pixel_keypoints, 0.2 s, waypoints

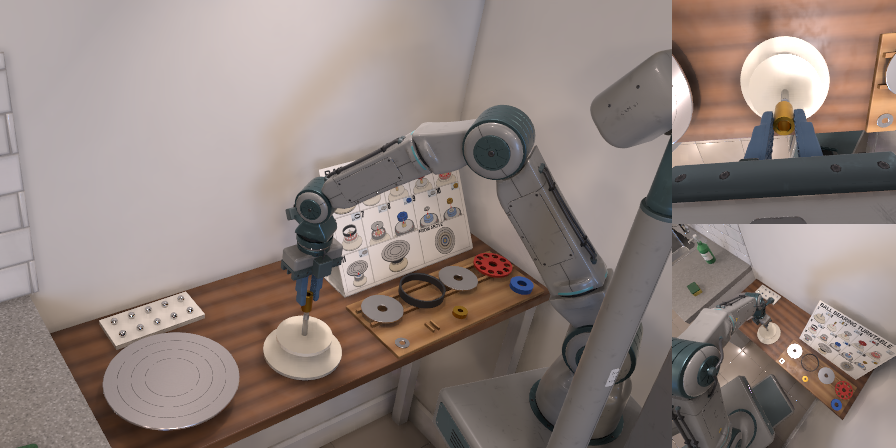R -56 143 1448, -11 83 54, 81 -24 54, 21. Base. Camera 1060, 10 -83 -54

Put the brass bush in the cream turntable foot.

R478535502465612503480604501
